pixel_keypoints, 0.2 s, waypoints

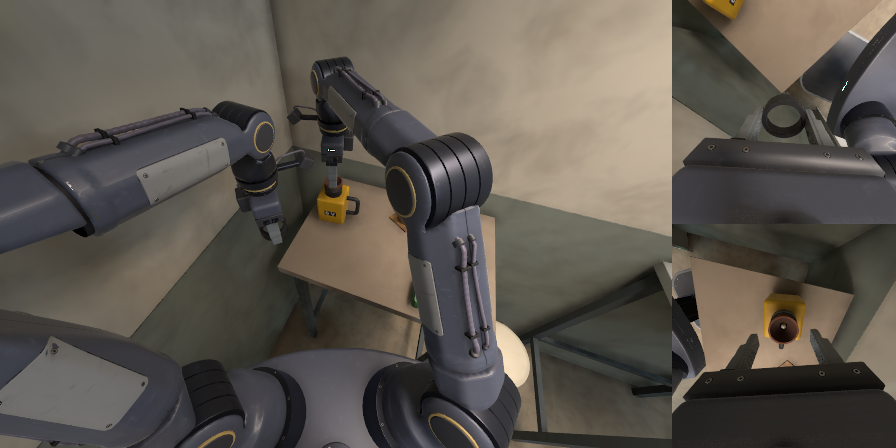R -5 -134 645, 0 62 78, 8 -78 62, 74. L -133 5 530, 0 62 78, 34 74 -58, 57. Base. Camera 1407, 0 -62 -78

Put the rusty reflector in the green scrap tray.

R497362508496441511499409503 L424440500440520507434486494 B500500500
